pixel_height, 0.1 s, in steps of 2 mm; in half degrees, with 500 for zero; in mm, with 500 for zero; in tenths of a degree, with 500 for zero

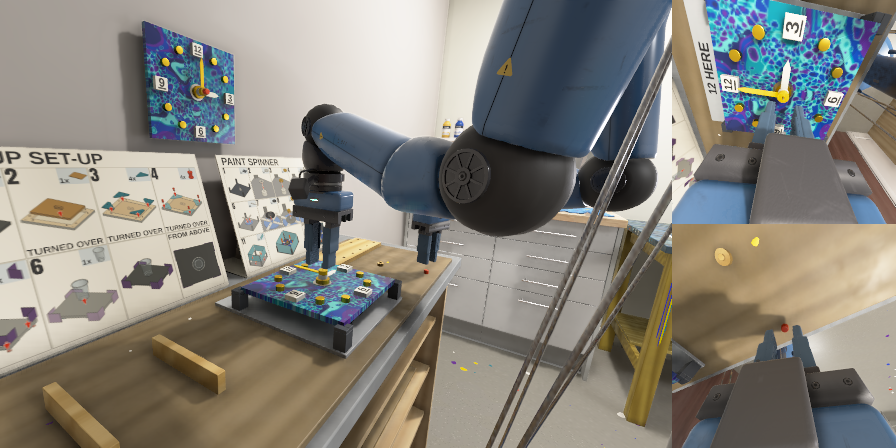R 239 233 752, -1 100 0, 74 0 67, 25. L -18 178 537, 0 100 0, 84 0 -54, 25. Base. Camera 1136, 1 21 98, 100 -5 0

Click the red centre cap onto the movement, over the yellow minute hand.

R426260448500500500500 L309260483500474500500 B500500500
